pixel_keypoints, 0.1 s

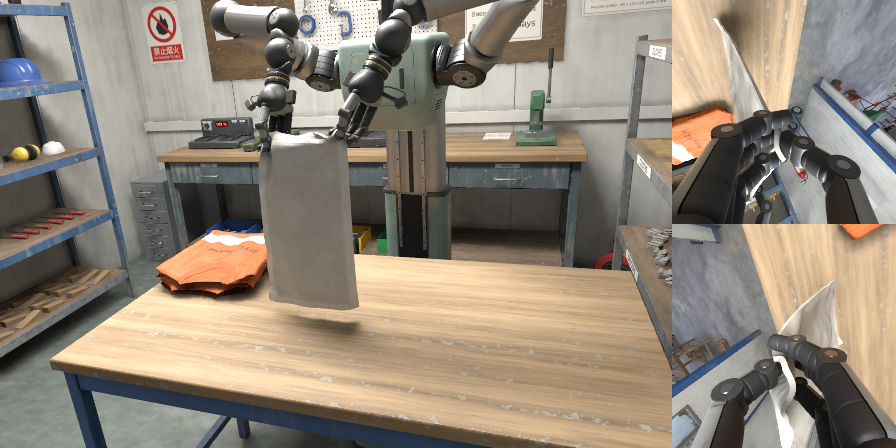R -158 -185 1227, -10 98 -16, 50 19 84, 0, tips 0 -5 145, 23 -5 143, 0 12 149, -23 -4 144. L 13 -193 1118, -47 88 2, -29 -13 -95, 0, tips 0 4 142, 23 -1 143, 0 -13 147, -23 -1 144. Base. Camera 1449, -8 -94 -33

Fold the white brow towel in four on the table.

R440317504432386505438390505t500515492i500500500m500484493r500497499 L531298505505369506507373506t500491495i500499501m500513495r500500500 B500500500
